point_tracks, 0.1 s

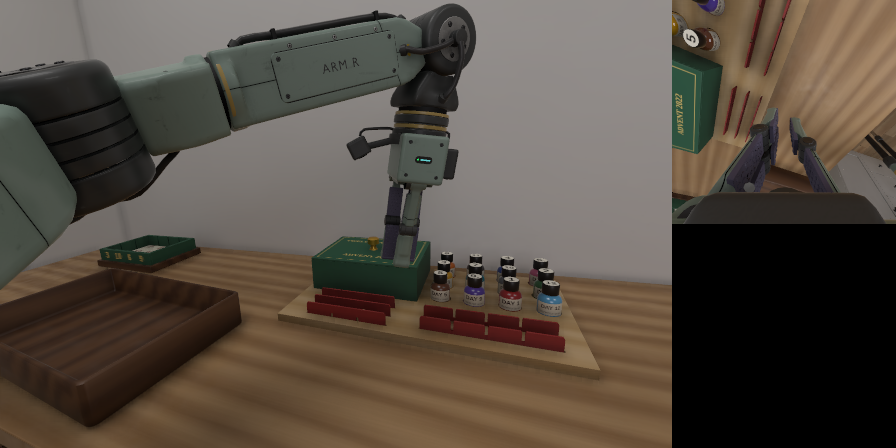R 86 35 433, -10 96 25, -1 25 -97, 14. Base. Camera 293, -6 -97 -23
0: (414.1, 157.3, 0.403)
1: (397.6, 245.2, 0.450)
2: (402.3, 253.8, 0.417)
base: (0.000, 0.000, 0.000)

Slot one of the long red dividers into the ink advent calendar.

0: (452.2, 167.9, 0.416)
1: (432.2, 251.2, 0.466)
2: (434.8, 260.0, 0.433)
